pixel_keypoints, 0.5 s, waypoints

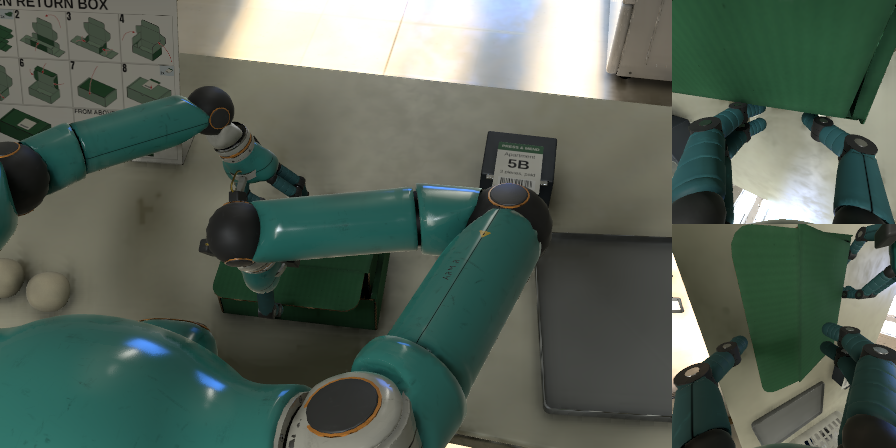R -76 70 1150, 15 25 96, 14 -96 23, 82, tips 0 -50 146, 12 49 146, -12 49 146. L -90 -28 1368, 41 59 69, -88 8 46, 39, tips 0 29 145, 12 -28 146, -12 -27 147. Base. Camera 1061, -6 -66 -75

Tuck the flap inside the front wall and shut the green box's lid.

R427540506t500501500i500500500m500500500 L411405500430476501462472499t500500500i500499501m500500500 B500500500
